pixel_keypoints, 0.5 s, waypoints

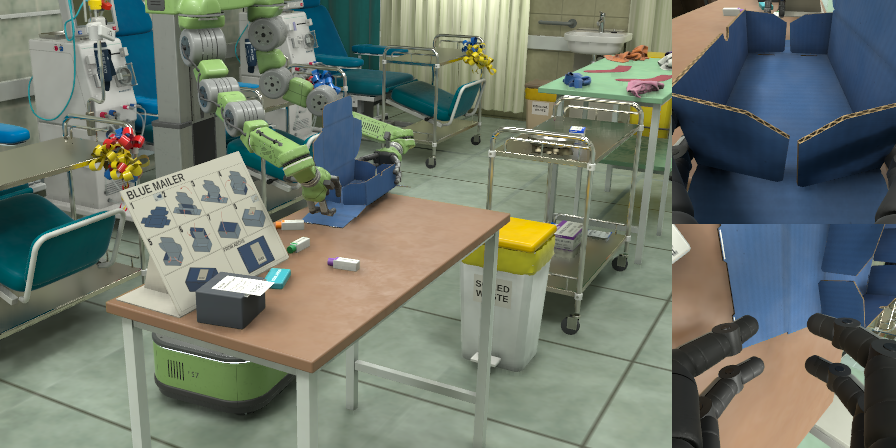R -18 -65 2414, 33 38 86, 27 -91 30, 35, tips 18 -26 147, 18 25 147, -18 25 146, -18 -25 146. L 123 -159 2759, -42 51 -75, -90 -13 41, 126, tips 18 83 138, 18 -73 144, -18 -75 144, -18 85 138. Base. Camera 794, 0 -95 -32

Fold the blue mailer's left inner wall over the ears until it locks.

R478453503490490503494468502t500500501i500500500m500501501r500498500 L551395499517417499557424500t500490503i500523506m500537506r500452511 B500500500
